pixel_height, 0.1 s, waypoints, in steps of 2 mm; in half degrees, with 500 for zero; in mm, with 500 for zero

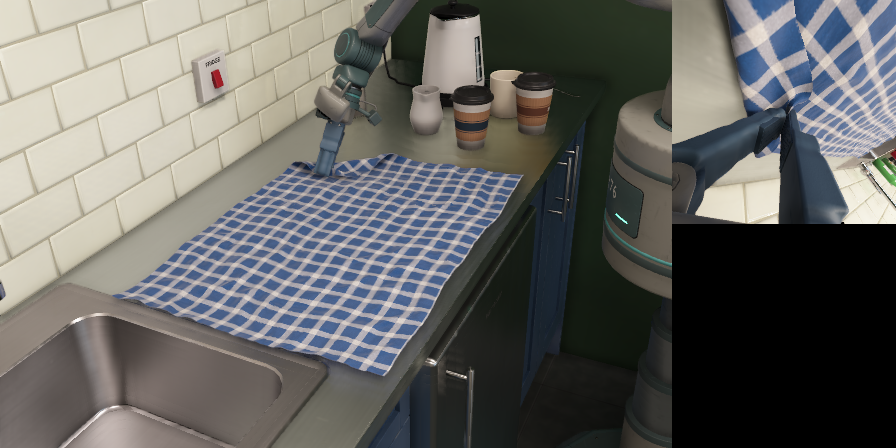R -61 638 1391, -33 87 -37, -9 -42 -90, 1. Camera 1564, -3 48 88, 100 5 0

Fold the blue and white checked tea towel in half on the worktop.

R322159472502500499499
